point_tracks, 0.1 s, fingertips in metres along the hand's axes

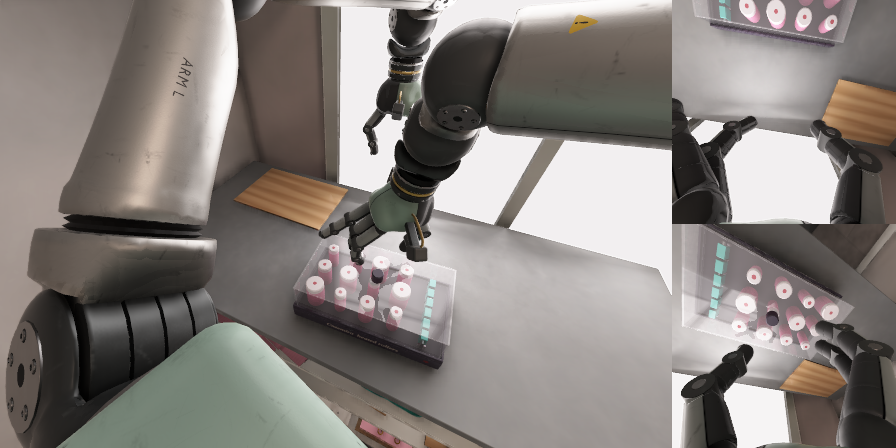R 81 39 468, -13 60 79, -98 2 -17, 70, tips 0 -44 145, 23 42 147, 0 43 147, -23 101 131. L 124 -162 586, 0 72 69, -95 -21 23, 60, tips 0 39 145, 23 -102 129, 0 -38 147, -23 -103 129. Base. Head 40 44. Camera 589, 0 -72 -69
0: (403.2, 199.5, 0.373)
1: (404.6, 243.9, 0.475)
2: (356.2, 245.8, 0.460)
3 thumb: (0.000, -0.044, 0.145)
4 index: (0.023, 0.042, 0.147)
5 middle: (0.000, 0.043, 0.147)
6 ring: (-0.023, 0.101, 0.131)
10: (400.3, 91.9, 0.503)
11: (373.5, 147.0, 0.595)
12: (409.5, 152.3, 0.577)
13 thumb: (0.000, 0.039, 0.145)
14 index: (0.023, -0.102, 0.129)
15 middle: (0.000, -0.038, 0.147)
16 ring: (-0.023, -0.103, 0.129)
base: (0.000, 0.000, 0.000)
head: (0.703, 0.761)

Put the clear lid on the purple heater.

done
